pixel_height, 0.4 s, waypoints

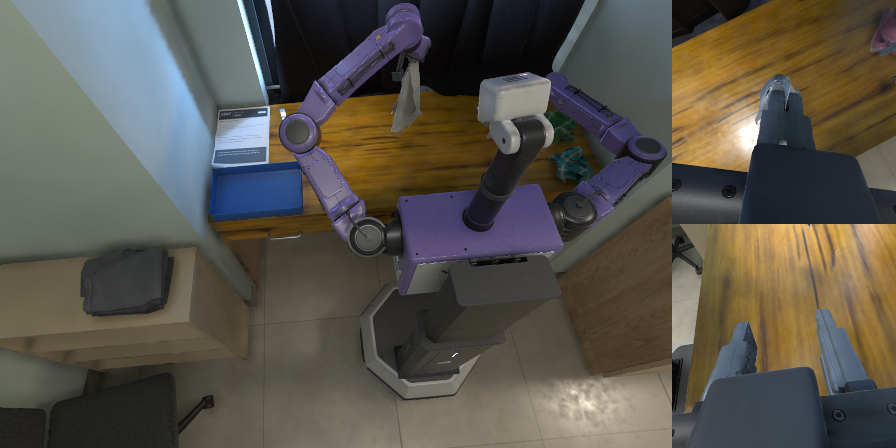R 448 988 923, -88 47 -7, -8 1 100, 50. L 185 736 916, 27 80 53, 85 6 -52, 2. Base. Camera 1179, -4 88 47, 100 4 0

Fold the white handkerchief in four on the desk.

R482115191500500500500 L413055445479521514498 B500500500
